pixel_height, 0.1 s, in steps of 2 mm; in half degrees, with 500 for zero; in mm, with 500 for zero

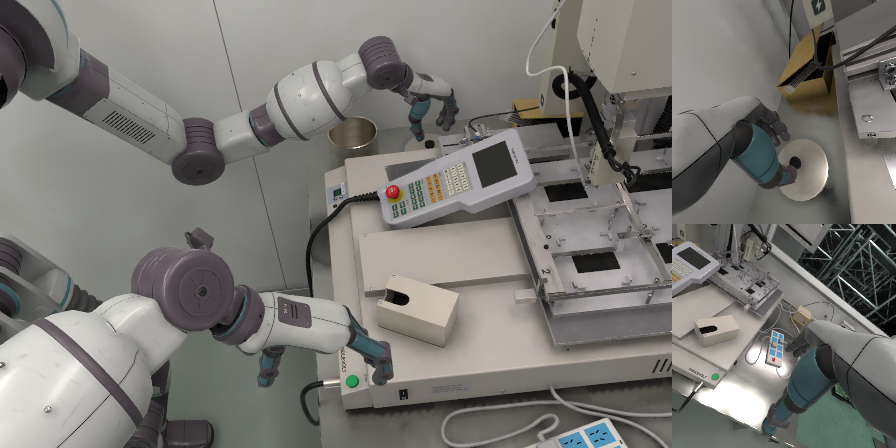R -93 744 438, 1 100 -1, 100 -1 7, 119, tips 21 -14 152, 30 130 154, 6 130 155. L 124 1013 1222, 0 100 1, -84 1 -55, 47, tips 21 -24 153, 34 -91 155, 9 -92 154. Camera 1835, -7 73 68, 100 10 0

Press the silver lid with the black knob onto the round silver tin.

Rt500500500 L431129408499500501501t500500500i500500499m500500500
